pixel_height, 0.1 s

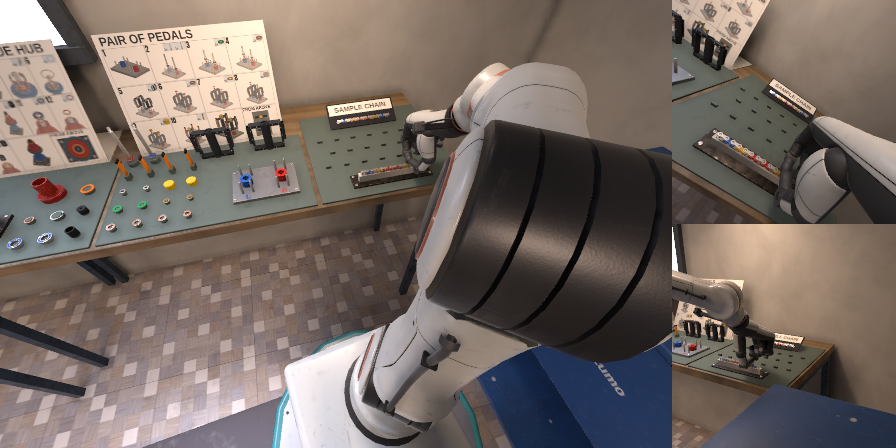R 190 484 585, -7 100 3, -23 -5 97, 0, tips 23 58 151, 27 73 152, 9 62 97, -14 58 86, -30 57 78. Base. Camera 510, -1 78 63, 100 1 0

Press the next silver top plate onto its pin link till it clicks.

R410165026499500500501t501499504i499501505m499500509r500499508l501499506 B500500500
